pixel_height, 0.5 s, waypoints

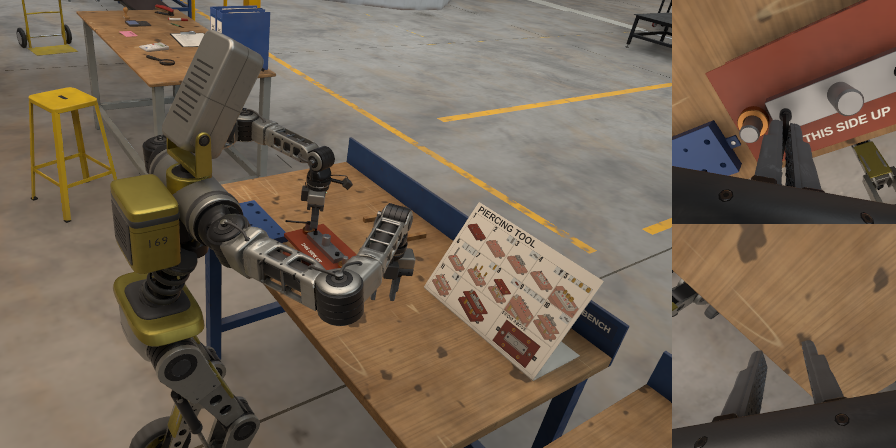R 199 840 1094, 0 100 0, 100 0 6, 35. L 28 882 1463, 0 100 0, -5 0 -100, 6. Base. Camera 1032, 5 51 86, 99 -10 0

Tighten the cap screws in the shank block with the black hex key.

R382293192 L314220156500487500495 B500500500
